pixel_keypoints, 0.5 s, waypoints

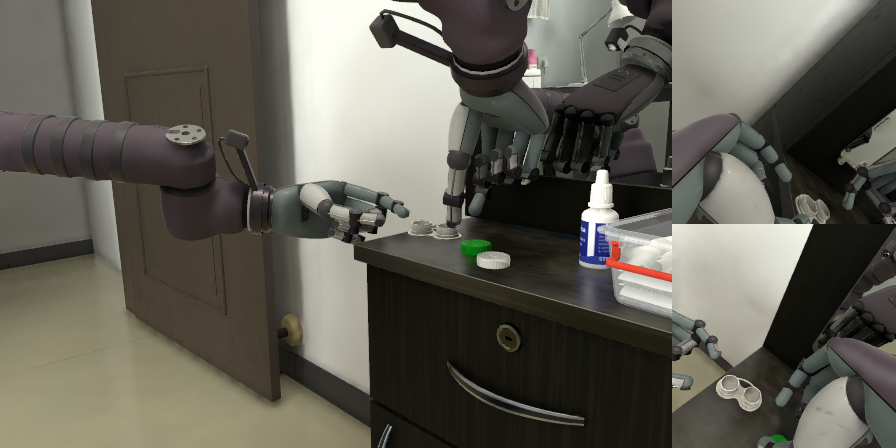R 136 -16 640, -13 92 36, 61 -21 76, 19, tips 15 17 140, 15 66 141, 7 35 79, -9 32 69, -22 32 61. L 60 -11 736, 79 22 -57, -61 19 -77, 21, tips 15 -16 140, 15 -68 141, 7 -35 80, -9 -33 70, -22 -32 63. Camera 789, -4 -98 -21

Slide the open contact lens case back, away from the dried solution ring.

R648310530607472553626464539t500502500i500498499m499500501r500500502l500500500 L457449520519481520540472523t500499500i500500500m500500500r500500500l500500500
